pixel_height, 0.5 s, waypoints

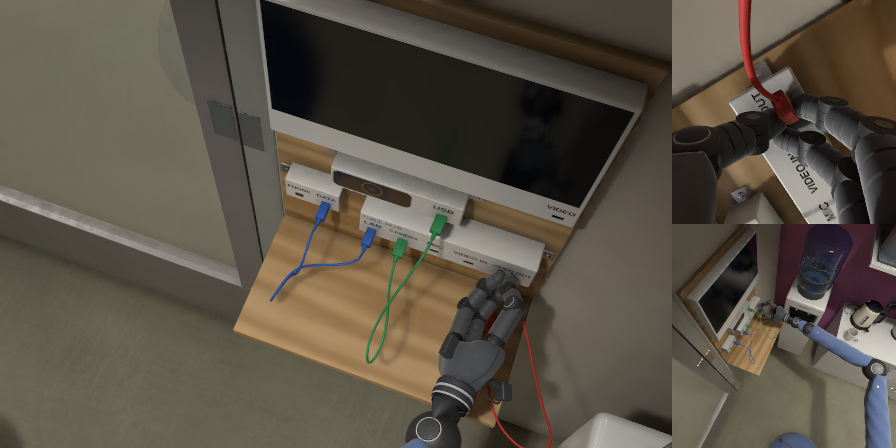R 262 1226 479, 46 6 89, -50 84 20, 0, tips 0 -9 175, 15 14 177, -15 1 174. Base. Camera 1398, 1 90 43, 100 -1 0

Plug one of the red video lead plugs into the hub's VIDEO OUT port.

R501292172500504500501t500520490i500480492m500494497 B500500501
